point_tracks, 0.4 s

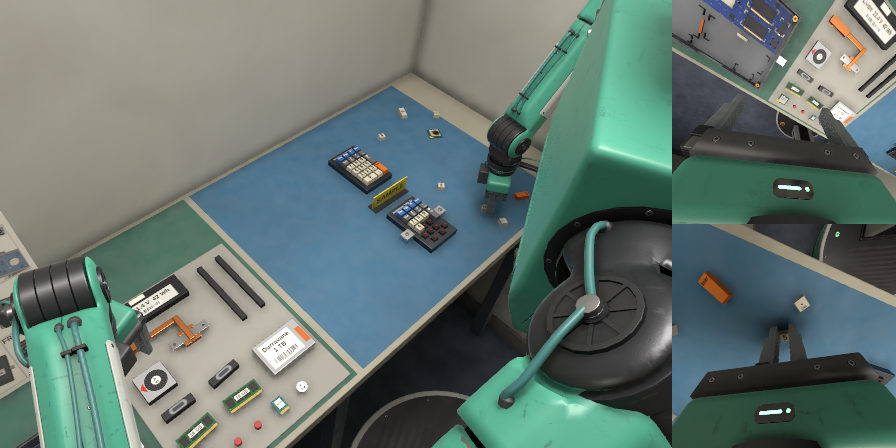R 371 -44 1282, 3 67 74, -28 72 -64, 15. L -289 210 703, -5 65 76, 39 -69 62, 110. Base. Camera 943, 6 -65 -76
0: (500.2, 166.8, 1.193)
1: (490.7, 199.5, 1.293)
2: (489.4, 209.5, 1.271)
10: (87.5, 338.6, 0.612)
11: (144.6, 342.2, 0.743)
12: (80.9, 428.8, 0.663)
base: (0.000, 0.000, 0.000)

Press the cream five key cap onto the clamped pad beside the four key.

0: (502.8, 158.2, 1.172)
1: (493.0, 194.2, 1.267)
2: (491.7, 199.9, 1.255)
10: (87.6, 338.5, 0.612)
11: (144.7, 342.2, 0.743)
12: (81.0, 428.8, 0.663)
